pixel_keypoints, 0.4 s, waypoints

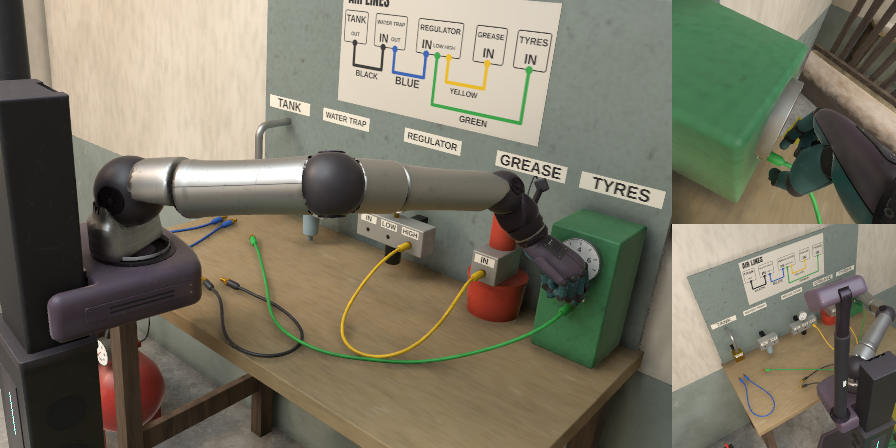R 418 132 1227, 15 80 59, 77 28 -57, 16, tips 15 26 125, 15 69 125, 7 44 74, -10 40 66, -21 39 60. Base. Camera 684, 6 -93 -36

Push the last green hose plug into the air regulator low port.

R645489563635556561654564563t500499500i500500500m500500500r500500500l500500500 B500500500
